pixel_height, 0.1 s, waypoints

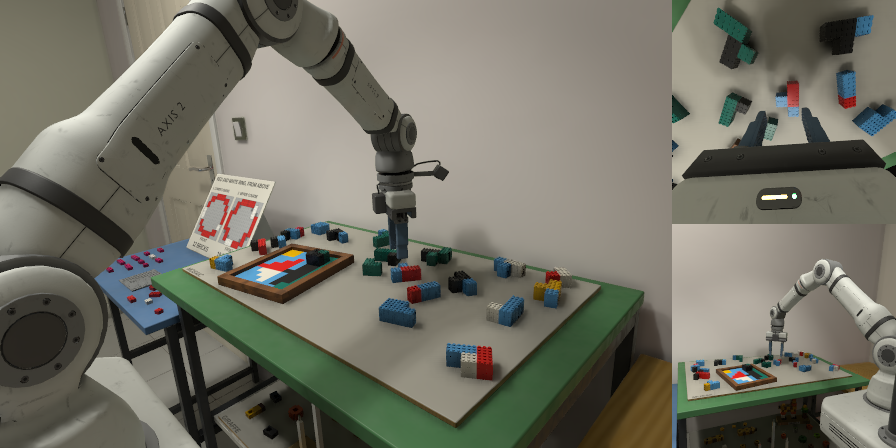R 101 290 807, 0 100 0, 11 0 -99, 50. Base. Camera 363, -2 27 96, 100 8 0

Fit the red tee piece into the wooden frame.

R403251064500505500500
